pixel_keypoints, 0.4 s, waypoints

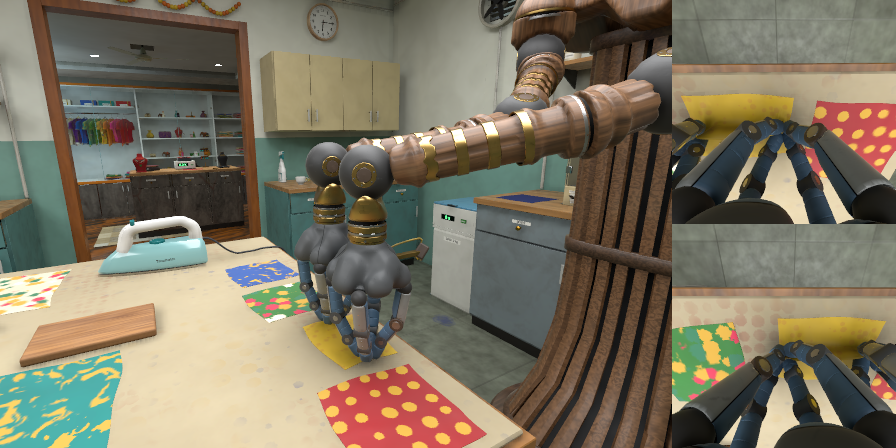R -10 170 702, 1 98 22, -29 21 -93, 0, tips 0 -9 183, 14 -2 181, -1 10 184, -14 2 182. L 53 200 587, 3 98 22, 95 4 -29, 5, tips 0 10 181, 13 0 181, 0 -14 181, -10 -1 183. Camera 1211, -2 -97 -23

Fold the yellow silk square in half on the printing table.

R493540499496624500492631500t500513494i487502493m502484493r514498493 L531577499537680501525678498t500492499i489500499m500512499r508500497
